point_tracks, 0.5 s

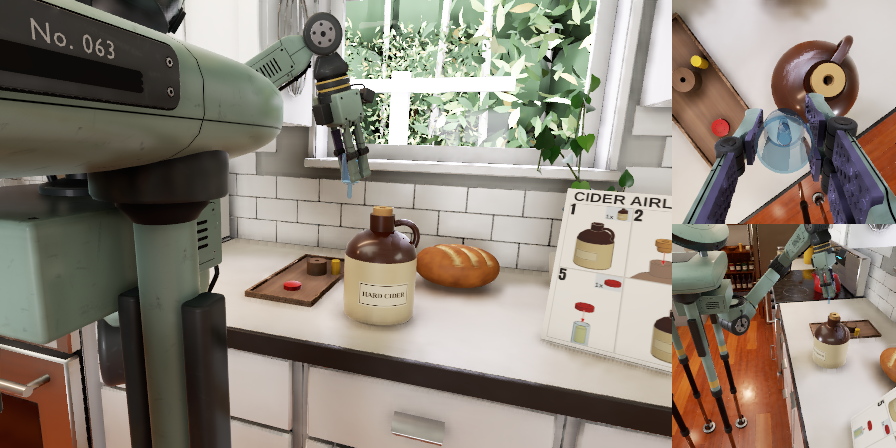R 31 -108 804, 23 90 36, 56 18 -81, 34. Base. Camera 338, 3 -98 -19
0: (337.2, 106.7, 0.761)
1: (343.1, 167.1, 0.826)
2: (359.3, 169.0, 0.783)
base: (0.000, 0.000, 0.000)

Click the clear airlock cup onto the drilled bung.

0: (348.8, 106.1, 0.724)
1: (358.0, 170.0, 0.780)
2: (369.4, 171.3, 0.749)
